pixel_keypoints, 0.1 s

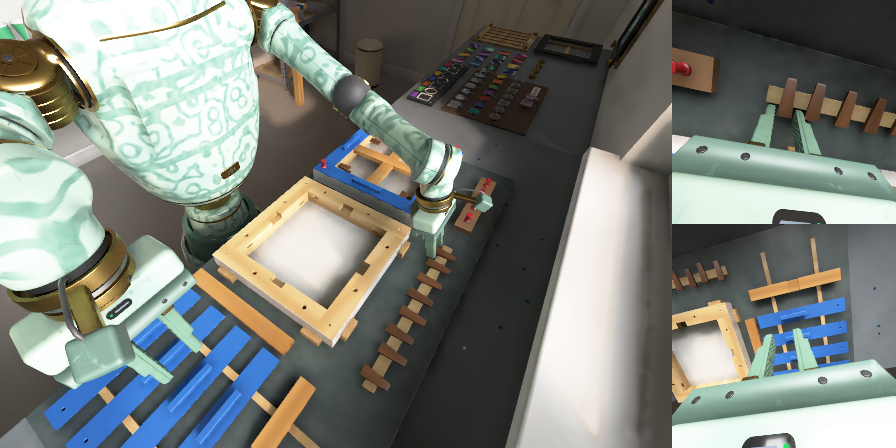R -168 136 313, 16 73 66, -57 62 -55, 26. L 215 50 660, 20 74 64, -57 62 -54, 26. Base. Camera 562, 1 -65 -76

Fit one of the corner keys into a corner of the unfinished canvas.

R260591500 L597468500594537511598527490
